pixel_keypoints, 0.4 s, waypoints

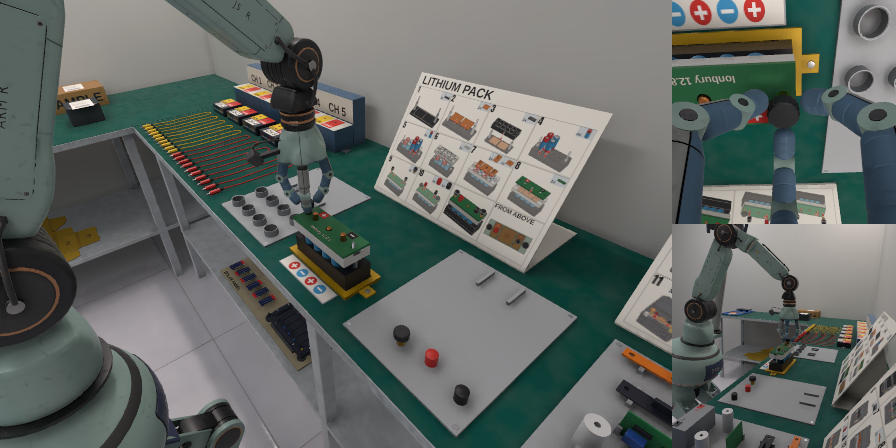R -56 -47 739, 5 82 57, -7 -57 82, 29, tips 0 -22 147, 20 11 146, -19 11 147. Base. Camera 490, -5 -82 -57

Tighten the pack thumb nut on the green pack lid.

R464376501481467512460458489t500500500i500500500m500500500 B500500500
